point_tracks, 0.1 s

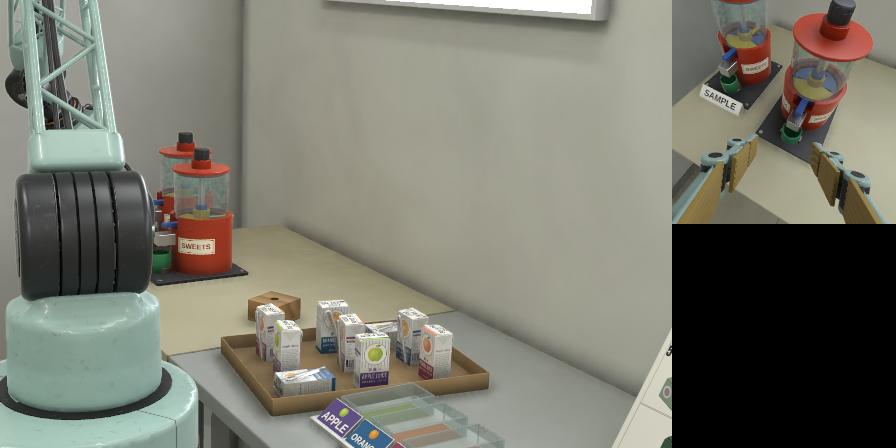R -433 -26 2114, 33 70 63, 77 18 -61, 80. Base. Camera 625, 3 -97 -23
0: (92.5, 166.2, 2.038)
1: (105.2, 205.9, 2.144)
2: (137.2, 214.1, 2.083)
base: (0.000, 0.000, 0.000)

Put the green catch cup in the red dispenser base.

0: (91.4, 159.8, 2.036)
1: (104.3, 200.1, 2.141)
2: (136.2, 208.0, 2.080)
